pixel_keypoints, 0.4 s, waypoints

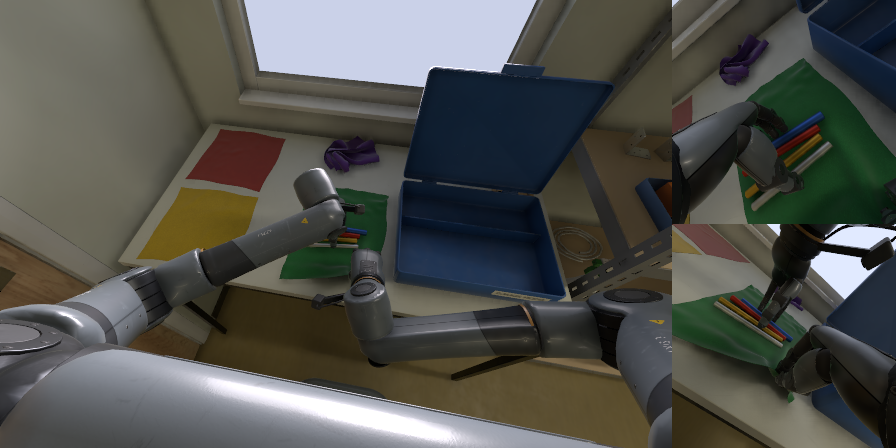R 55 121 692, 2 41 91, 14 -90 40, 0, tips 15 42 123, 24 49 124, 6 50 126, -13 47 121. L 1 20 762, 4 77 63, -17 63 -76, 70, tips 17 -3 124, 28 -90 125, 6 -91 125, -16 -90 121. Base. Head 10 56. Camera 1476, 0 -56 -83

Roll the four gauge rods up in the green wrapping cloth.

R524550501521579499522567499t505526488i499483492m500490495r500500500 L497458491496531496501500489t500500500i500500500m500501499r500501500 B499500500 E498501
